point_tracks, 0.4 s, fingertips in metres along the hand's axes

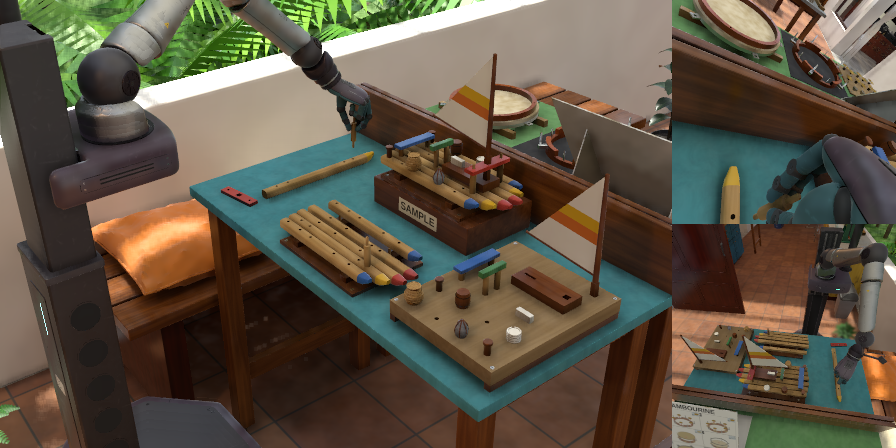R 45 -250 2138, 2 86 50, 99 -7 8, 4, tips 15 36 124, 24 53 126, 7 57 126, -10 43 56, -22 42 51. Base. Camera 986, -3 -86 -50
0: (352.0, 79.8, 2.077)
1: (347.9, 124.9, 2.137)
2: (357.2, 124.3, 2.139)
3 thumb: (0.015, 0.036, 0.124)
4 index: (0.024, 0.053, 0.126)
5 middle: (0.007, 0.057, 0.126)
6 ring: (-0.010, 0.043, 0.056)
7 little: (-0.022, 0.042, 0.051)
base: (0.000, 0.000, 0.000)

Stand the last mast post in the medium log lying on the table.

0: (351.3, 90.9, 2.106)
1: (348.0, 135.0, 2.166)
2: (355.7, 134.5, 2.168)
3 thumb: (0.016, 0.053, 0.119)
4 index: (0.022, 0.046, 0.123)
5 middle: (0.006, 0.047, 0.121)
6 ring: (-0.011, 0.042, 0.056)
7 little: (-0.021, 0.042, 0.050)
